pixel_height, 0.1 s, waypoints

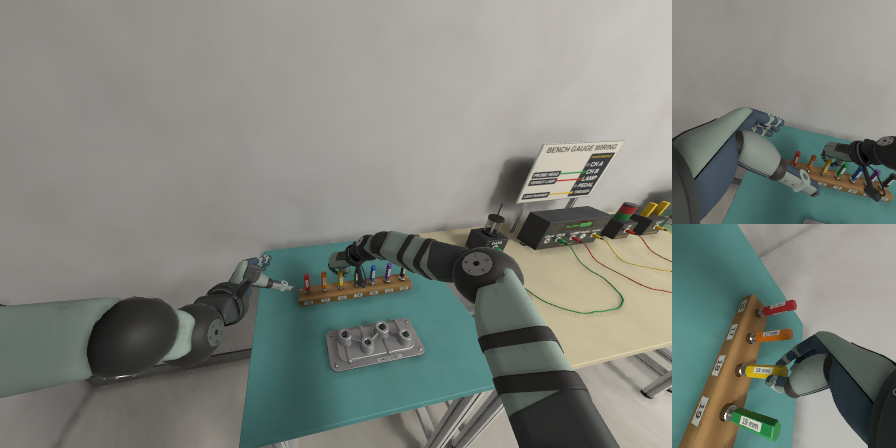R 15 538 559, 12 94 33, -94 0 33, 6, tips 13 26 105, 13 52 105, 5 37 62, -9 34 55. L -121 330 343, 65 49 58, 65 4 -76, 81, tips 13 10 103, 18 -89 104, 3 -89 105, -11 -90 102. Base. Camera 642, 0 52 85, 100 0 0

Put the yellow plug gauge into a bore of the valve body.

R339270115499500500494t501512496i502489496m500500498r500500498 L277272313 B499500500
